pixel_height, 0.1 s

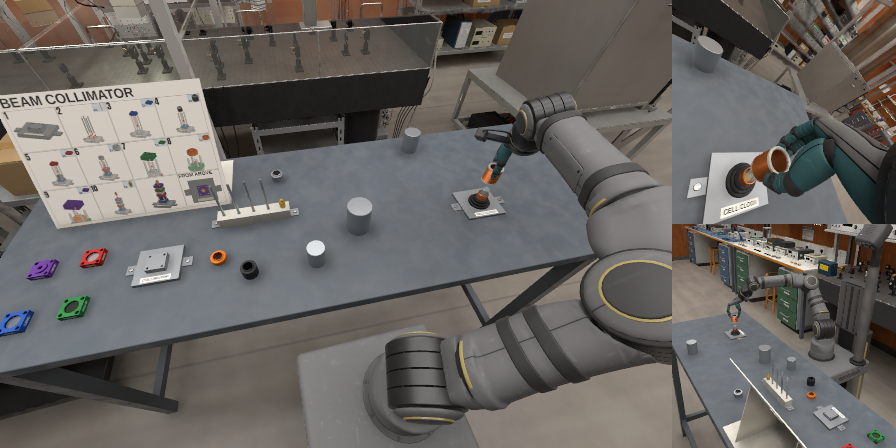R 380 422 508, -1 100 0, 52 0 85, 27, tips 12 18 104, 20 58 105, 5 56 105. Base. Camera 541, 0 78 63, 100 0 0

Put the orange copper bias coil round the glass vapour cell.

R495171108501500499485t501519495i499489497m500491497
